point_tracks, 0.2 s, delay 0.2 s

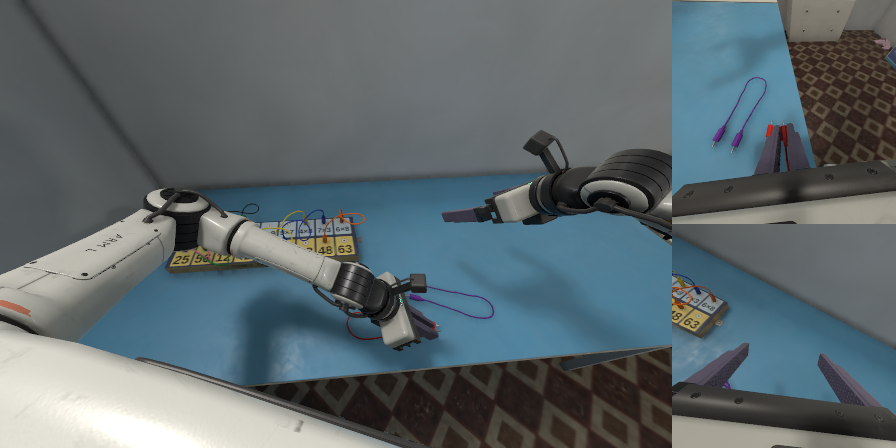R 322 -42 523, -8 2 100, 93 -36 8, 128. L 206 234 496, 69 52 50, 7 64 -77, 12. Base. Head 14 48. Camera 589, 0 -67 -74
0: (519.4, 198.0, 0.403)
1: (445.0, 216.3, 0.517)
2: (500.6, 193.9, 0.529)
10: (398.0, 311.0, 0.436)
11: (430.8, 335.8, 0.484)
12: (425.2, 321.4, 0.508)
base: (0.000, 0.000, 0.000)
head: (0.246, 0.839)

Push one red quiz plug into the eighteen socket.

0: (519.3, 198.0, 0.403)
1: (444.9, 216.3, 0.517)
2: (500.5, 193.9, 0.529)
10: (370.7, 291.3, 0.417)
11: (406.0, 307.2, 0.481)
12: (398.3, 303.2, 0.497)
